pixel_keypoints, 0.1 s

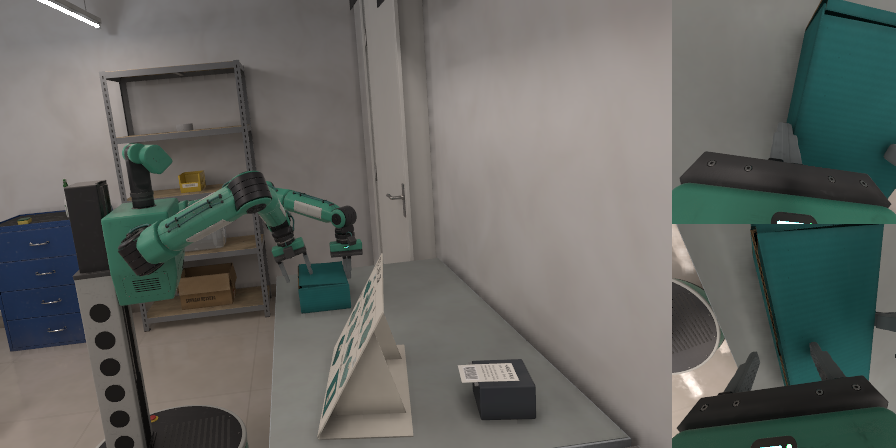R -130 177 1895, 33 92 22, 94 -34 -1, 74. L 43 179 1919, 8 98 20, -99 9 -5, 0. Base. Camera 647, -9 -97 -21

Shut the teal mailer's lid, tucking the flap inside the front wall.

R451531501451584501474572501 L508525500 B500500500
